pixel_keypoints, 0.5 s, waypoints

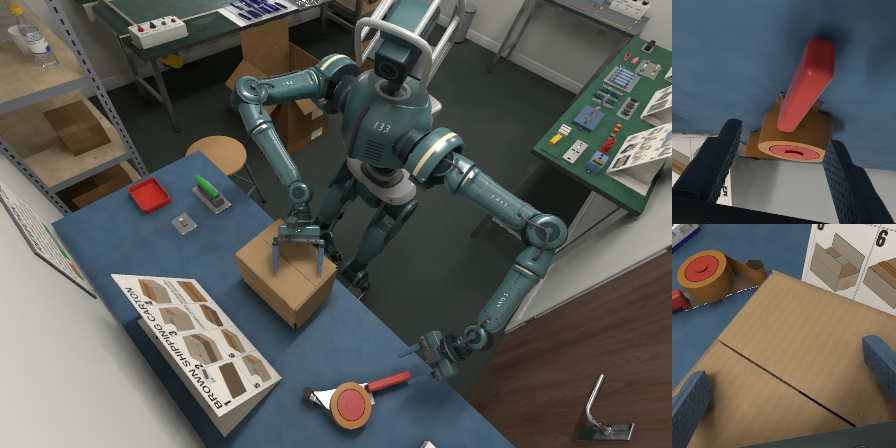R -106 123 895, -5 100 7, -99 -4 -11, 110. L 196 393 883, -75 53 39, 30 80 -51, 60. Base. Camera 1019, 11 -56 -82

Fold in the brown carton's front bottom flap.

R463504508483569512437567512 L611691502578739502566694502
